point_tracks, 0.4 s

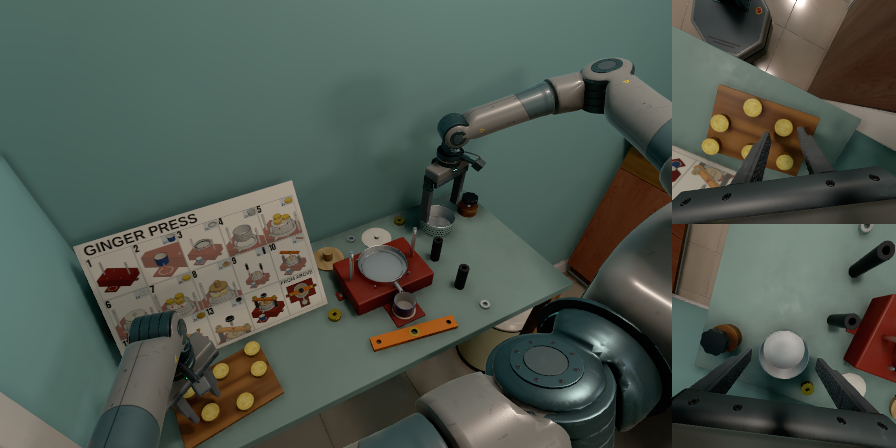R 309 -46 1148, 5 73 68, -80 44 -42, 117. L -268 364 782, 4 73 68, -51 60 -61, 49. Base. Camera 841, -4 -73 -68
0: (444.9, 174.6, 1.066)
1: (454.3, 198.0, 1.176)
2: (422.8, 217.4, 1.119)
10: (184.3, 375.4, 0.700)
11: (190.1, 417.9, 0.761)
12: (214.6, 387.8, 0.803)
base: (0.000, 0.000, 0.000)

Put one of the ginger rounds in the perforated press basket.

0: (443.2, 186.1, 1.092)
1: (452.5, 207.9, 1.203)
2: (421.6, 227.4, 1.146)
10: (184.2, 375.3, 0.700)
11: (190.0, 417.8, 0.761)
12: (214.5, 387.7, 0.803)
